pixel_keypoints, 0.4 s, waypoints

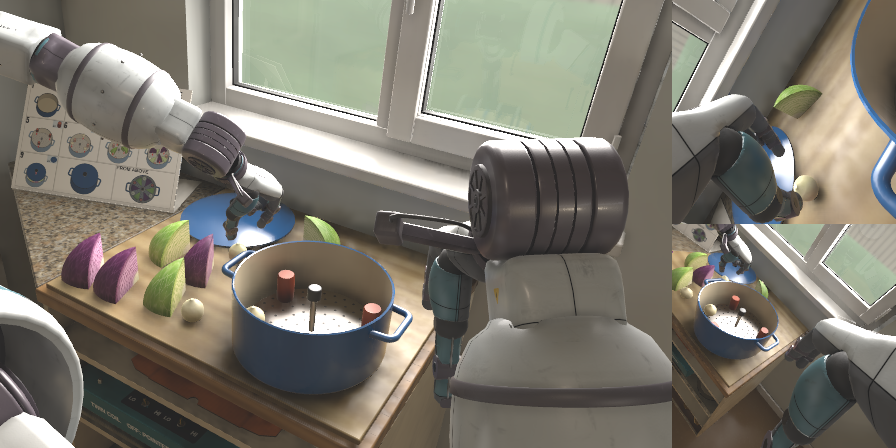R 110 118 591, -9 87 48, 11 -48 87, 119, tips 21 -14 152, 30 130 154, 6 130 154. L -176 5 1138, -32 69 64, -69 29 -66, 34, tips 21 -20 153, 21 -95 155, 9 -54 92. Base. Camera 672, 9 -87 -48

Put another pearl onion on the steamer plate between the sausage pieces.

R626520500t500500500i500500500m500500500 L416476541391543537414529540t500500500i499500500m499500499
